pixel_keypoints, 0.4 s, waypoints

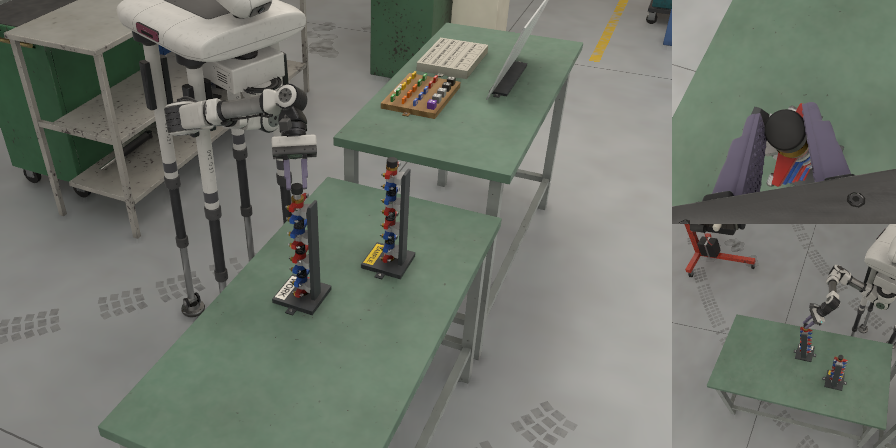R -98 -99 1846, 7 98 -16, -100 6 -5, 29. Base. Camera 1354, -2 -82 -58

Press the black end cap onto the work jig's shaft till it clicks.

R457377504465445503456445504 B500500500
